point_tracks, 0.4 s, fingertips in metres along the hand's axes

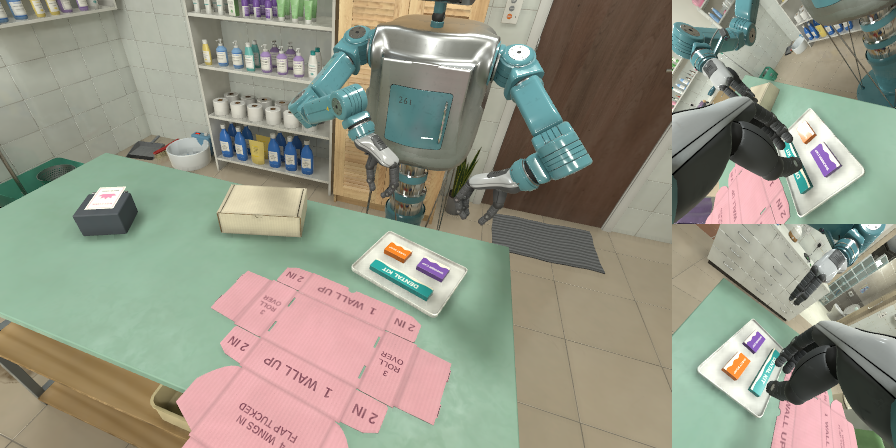R 110 -90 882, -6 83 56, 79 38 -48, 23, tips 15 28 124, 21 66 125, 4 66 126. L 318 -19 805, -12 80 59, 78 44 -44, 24, tips 15 -27 125, 21 -66 125, 4 -66 125. Base. Camera 1465, 3 -78 -63
0: (384.9, 142.0, 0.815)
1: (371.3, 184.7, 0.893)
2: (385.8, 190.4, 0.872)
3 thumb: (0.015, 0.028, 0.124)
4 index: (0.021, 0.066, 0.125)
5 middle: (0.004, 0.066, 0.126)
10: (493.0, 168.1, 0.734)
11: (482.3, 218.7, 0.795)
12: (464.2, 210.6, 0.815)
13 thumb: (0.015, -0.027, 0.125)
14 index: (0.021, -0.066, 0.125)
15 middle: (0.004, -0.066, 0.125)
base: (0.000, 0.000, 0.000)

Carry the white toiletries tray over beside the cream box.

0: (384.6, 144.0, 0.819)
1: (371.0, 186.4, 0.896)
2: (385.5, 192.1, 0.875)
4 index: (0.021, 0.066, 0.126)
5 middle: (0.004, 0.067, 0.125)
10: (492.2, 170.2, 0.737)
11: (481.6, 220.5, 0.799)
12: (463.5, 212.4, 0.818)
base: (0.000, 0.001, 0.000)
